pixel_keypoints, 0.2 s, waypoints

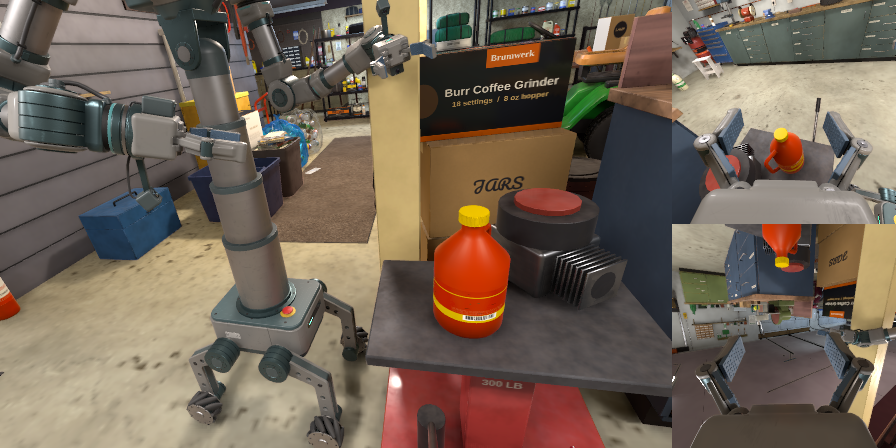R -135 -112 487, 93 6 37, -33 -36 87, 96. L 150 -333 693, 20 59 -78, -93 37 4, 96. Base. Camera 577, -12 -89 -44

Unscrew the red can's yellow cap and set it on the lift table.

R315360507412390507405372506 L553242506545273506598241507 B503489507
